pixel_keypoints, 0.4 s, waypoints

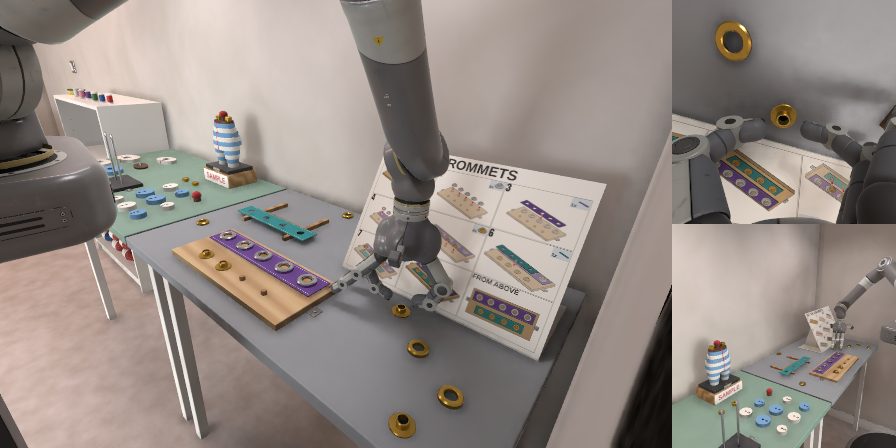R 124 144 673, -1 91 41, -90 -19 40, 36, tips 0 -31 158, 30 123 158, 0 28 160, -30 113 166. Camera 435, 1 -91 -41

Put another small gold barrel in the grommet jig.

R568545516576632517550620514t500500500i500502498m500500500r500506495
